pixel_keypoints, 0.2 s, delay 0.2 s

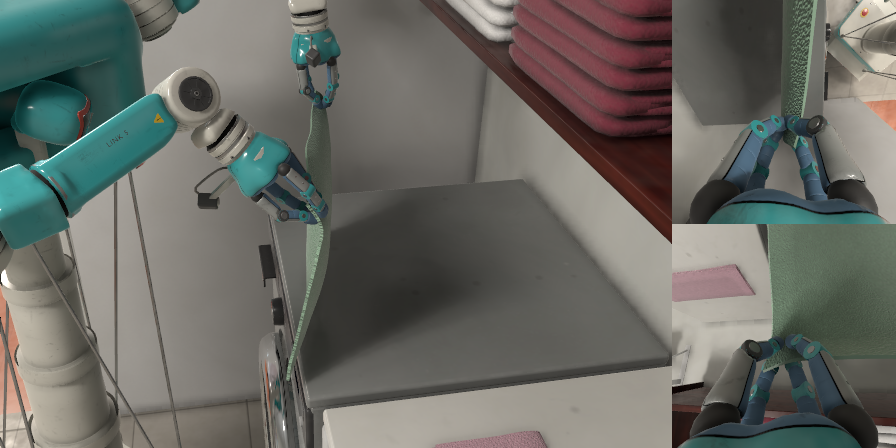R -29 -19 962, 71 60 38, 48 -80 36, 3, tips 0 -10 125, 11 0 127, 0 7 128, -9 0 126. L -23 -211 1273, 14 85 51, -68 46 -57, 3, tips 0 7 123, 3 0 123, 0 -9 125, -12 0 126. Camera 1619, 0 -86 -52

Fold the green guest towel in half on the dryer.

R441428515507516516512499514t500516491i475500484m500473485r523500486 L492241514500344514506338512t500489493i483500489m500521486r526500485
